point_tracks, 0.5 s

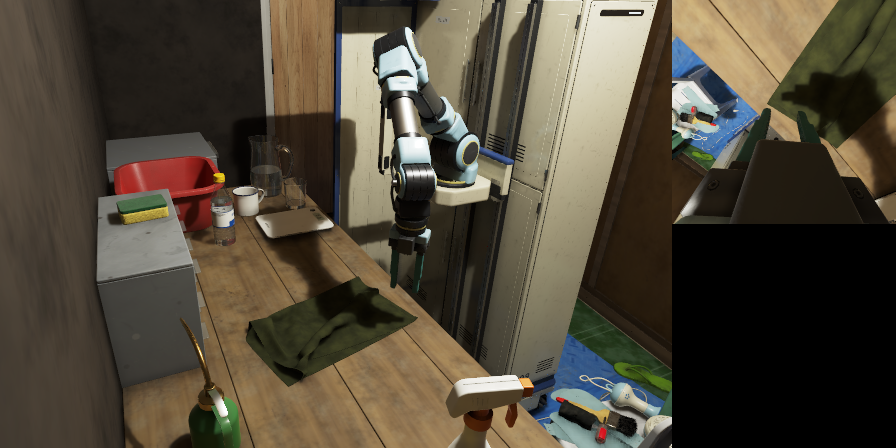R 153 135 1071, -3 90 43, -93 -18 32, 38. Camera 676, 1 -90 -43
0: (408.6, 235.9, 1.019)
1: (416.5, 286.4, 1.061)
2: (391.0, 280.7, 1.080)

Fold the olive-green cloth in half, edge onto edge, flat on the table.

0: (410.6, 244.1, 1.024)
1: (418.3, 293.2, 1.070)
2: (393.7, 289.1, 1.083)
